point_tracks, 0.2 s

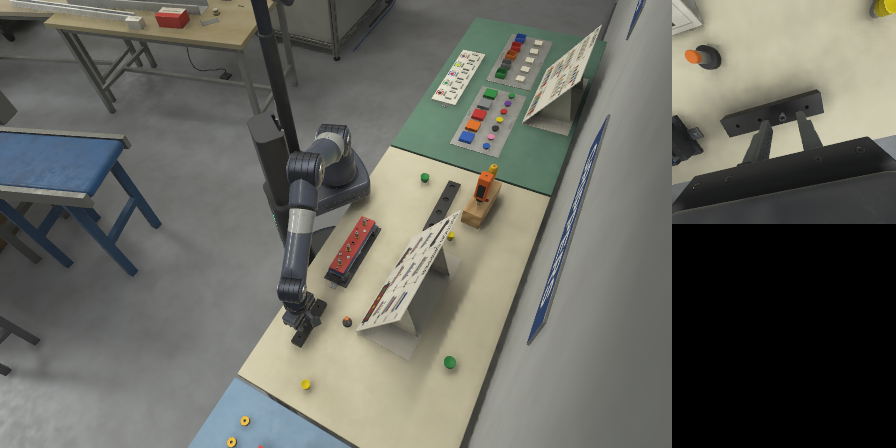R -103 313 1389, 9 58 81, -49 73 -48, 37. Base. Camera 1356, -9 -59 -81
0: (296.8, 304.6, 1.292)
1: (307.3, 313.5, 1.402)
2: (298.0, 328.4, 1.375)
base: (0.000, 0.000, 0.000)

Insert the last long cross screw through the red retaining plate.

0: (297.4, 306.8, 1.304)
1: (306.8, 317.0, 1.411)
2: (299.6, 328.6, 1.390)
